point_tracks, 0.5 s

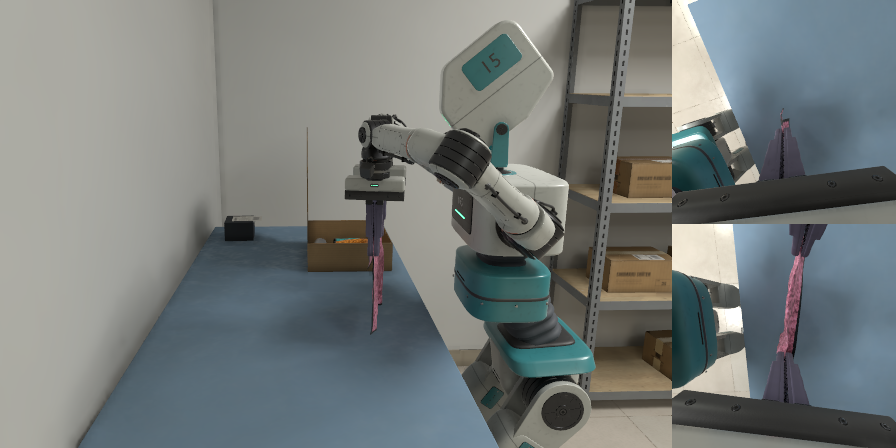R 108 17 1505, -1 97 24, -99 -4 13, 2. L 85 59 1337, -1 97 24, -99 -4 13, 2. Base. Camera 611, 0 -97 -24
0: (378.5, 183.1, 1.476)
1: (381.8, 230.0, 1.504)
2: (373.0, 229.7, 1.506)
10: (373.8, 196.7, 1.309)
11: (367.7, 248.7, 1.339)
12: (377.6, 249.2, 1.336)
base: (0.000, 0.000, 0.000)

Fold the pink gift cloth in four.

0: (379.9, 188.3, 1.479)
1: (383.0, 234.9, 1.507)
2: (374.5, 234.6, 1.509)
10: (375.5, 202.4, 1.312)
11: (369.9, 254.2, 1.342)
12: (378.7, 254.6, 1.339)
